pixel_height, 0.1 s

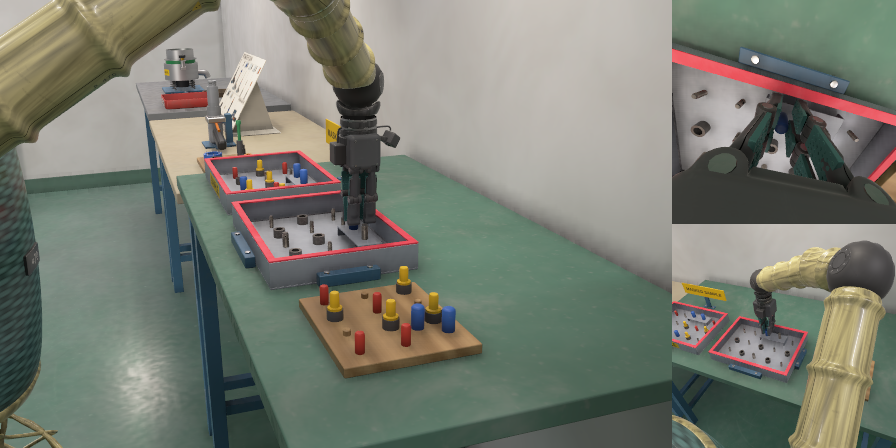R 33 376 1208, -1 100 1, 29 1 -96, 16. Camera 428, -1 31 95, 100 2 0

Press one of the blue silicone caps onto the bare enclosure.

R358218039500500500492
